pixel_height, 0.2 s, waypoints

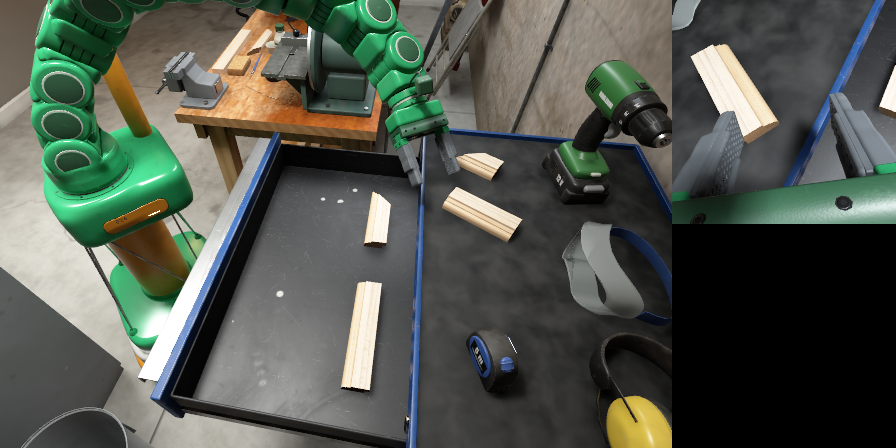R 170 459 509, 33 59 -74, -91 -1 -41, 68. Camera 651, -1 76 65, 100 2 0

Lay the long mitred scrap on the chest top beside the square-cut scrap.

R397168170499536500500
